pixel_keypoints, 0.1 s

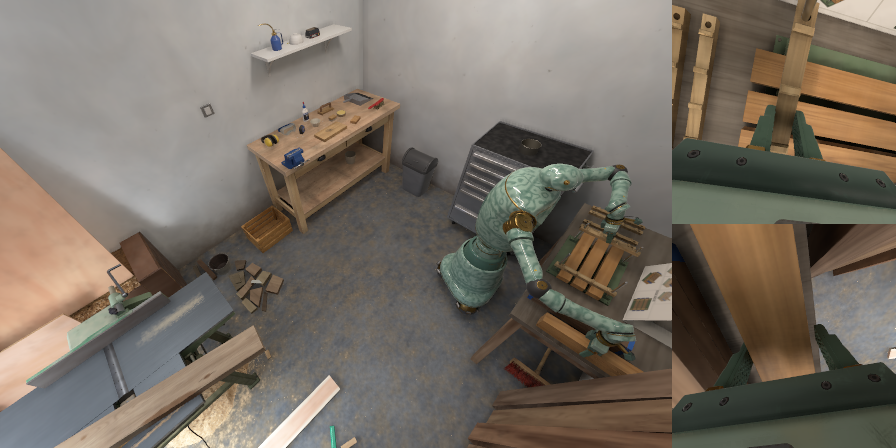R 1131 557 1221, 7 64 76, -72 56 -41, 75. L 1497 84 1478, 33 80 50, -73 55 -41, 23. Base. Camera 2236, -8 -65 -75

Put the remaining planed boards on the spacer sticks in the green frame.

R766674507751675506744698506 L770501519765529521767525515 B500500500
